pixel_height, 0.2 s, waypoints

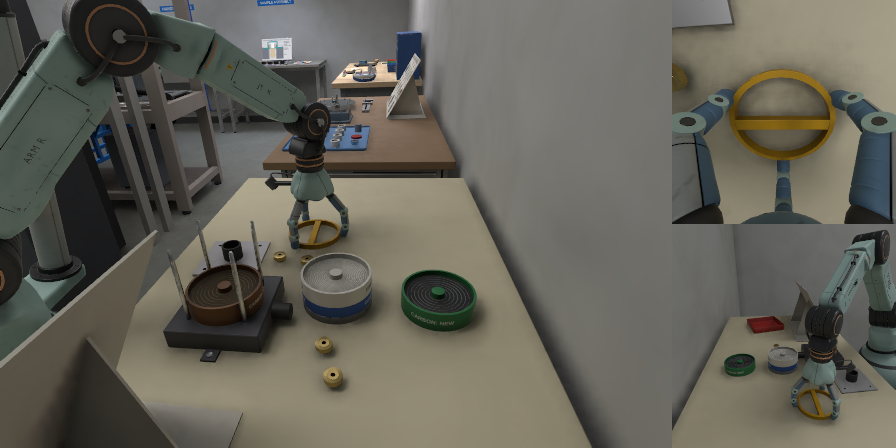R -67 416 756, 0 100 0, 61 1 79, 114, tips 0 -67 148, 56 31 147, -55 31 147. Base. Camera 431, -2 47 88, 100 5 0

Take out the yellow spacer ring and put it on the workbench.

R314229014500500501499t500499500i501500501m499501501 B500500500
